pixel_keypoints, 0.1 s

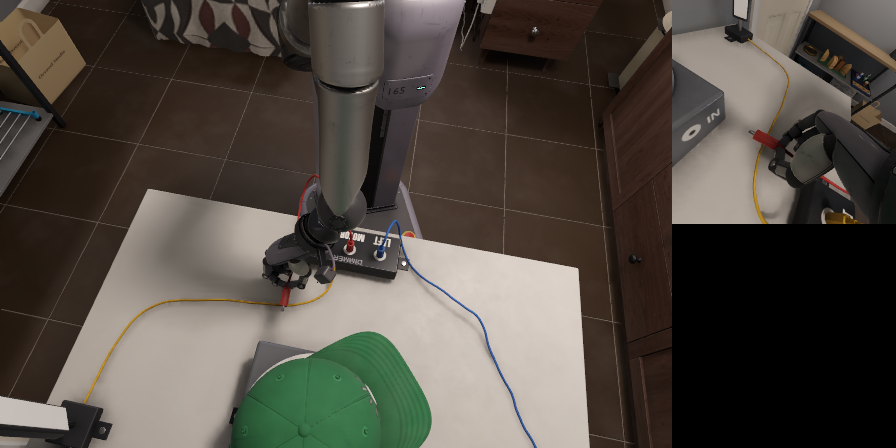R -81 106 737, 4 77 64, -96 -14 23, 0, tips 15 31 90, 16 44 91, 6 38 53, -8 36 47. Base. Camera 755, 2 -46 -89

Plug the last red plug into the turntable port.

R458547489472624494462619496t501510495i502491494r500500500 B500500500
